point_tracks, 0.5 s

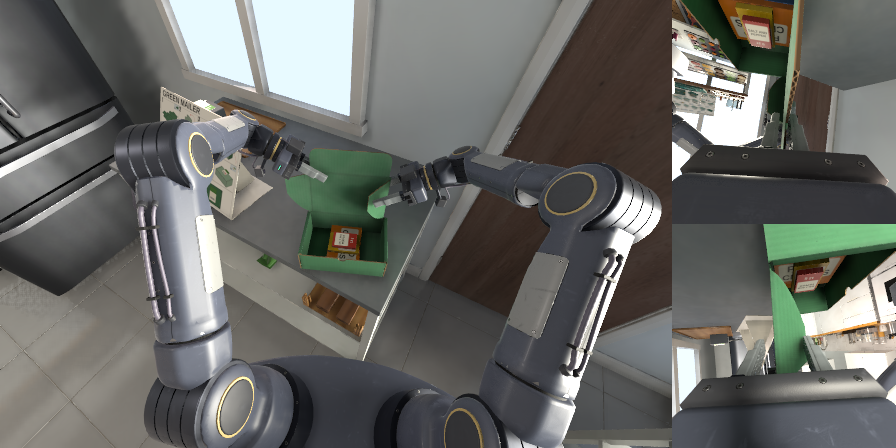R 113 -79 734, -87 27 41, -9 74 -66, 54. L -35 -130 714, 85 43 30, 13 -74 66, 12. Base. Head 8 52. Camera 705, 0 -61 -79
0: (421.4, 178.6, 0.684)
1: (376.7, 184.6, 0.759)
2: (377.1, 203.2, 0.709)
10: (279.7, 150.5, 0.678)
11: (322.5, 169.8, 0.725)
12: (320.4, 177.4, 0.703)
base: (0.000, 0.000, 0.000)
head: (0.141, 0.906)

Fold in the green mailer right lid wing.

0: (421.2, 178.3, 0.686)
1: (376.8, 190.8, 0.743)
2: (376.9, 196.0, 0.729)
10: (271.5, 145.5, 0.671)
11: (315.2, 165.5, 0.718)
12: (312.9, 173.0, 0.696)
head: (0.140, 0.905)
